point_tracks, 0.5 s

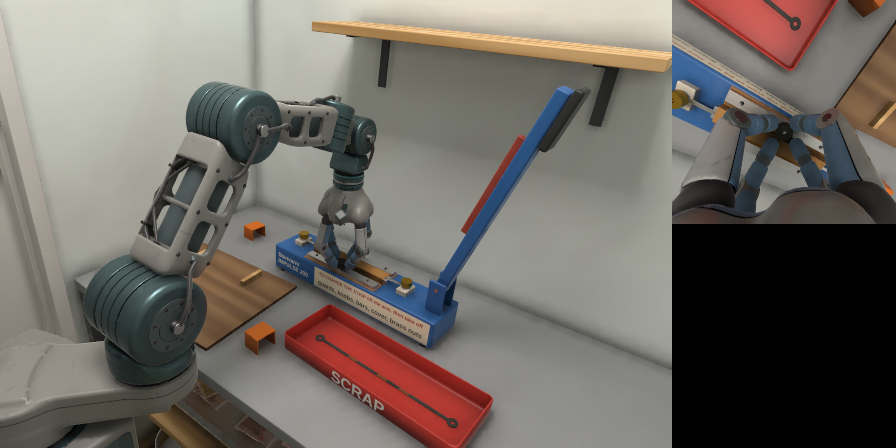R 14 68 965, -6 90 44, -60 -38 70, 29, tips 0 -24 157, 24 0 158, 0 24 158, -24 0 158. Base. Camera 587, 6 -90 -44
0: (345.5, 203.0, 0.913)
1: (348.8, 260.8, 0.948)
2: (334.5, 250.8, 0.982)
3: (0.000, -0.024, 0.157)
4: (0.024, 0.000, 0.158)
5: (0.000, 0.024, 0.158)
6: (-0.024, 0.000, 0.158)
base: (0.000, 0.000, 0.000)

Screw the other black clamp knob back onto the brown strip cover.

0: (345.4, 203.1, 0.913)
1: (353.0, 255.2, 0.971)
2: (329.9, 256.2, 0.961)
4: (0.023, 0.000, 0.158)
